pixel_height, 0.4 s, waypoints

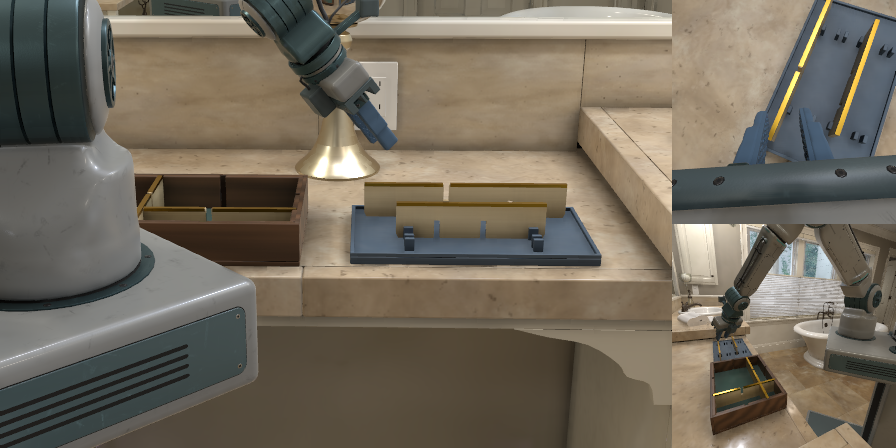R 55 337 1277, 56 79 25, 42 -1 -91, 29. Base. Camera 463, 0 34 94, 100 0 0

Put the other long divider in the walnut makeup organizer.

R473127131500553497500
